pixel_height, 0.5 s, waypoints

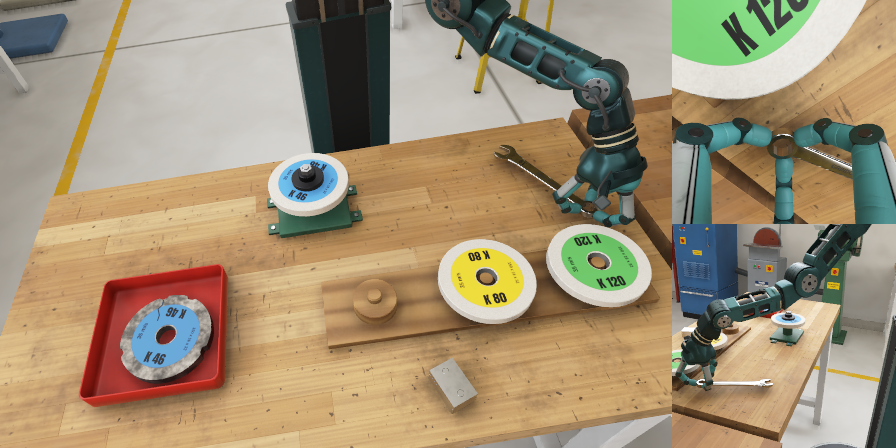R 397 678 552, -1 100 3, -52 -3 85, 26, tips 0 -23 135, 17 10 136, -18 10 136. Base. Camera 697, -7 77 63, 100 9 0

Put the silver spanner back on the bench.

R580215000501500500485t500518488i483482483m516484484 B500500500
